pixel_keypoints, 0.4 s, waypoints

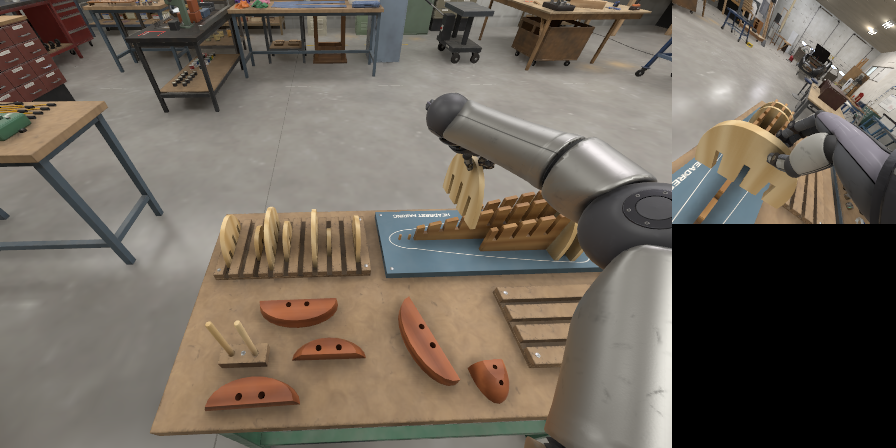R 311 -130 607, 17 43 88, 98 -16 -11, 7, tips 13 29 104, 21 48 105, 6 48 105, -8 36 46. Base. Camera 648, 0 -69 -72

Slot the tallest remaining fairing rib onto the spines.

R719338483685402486694400487t502516494i498492497m499492496r500501500 B500500500
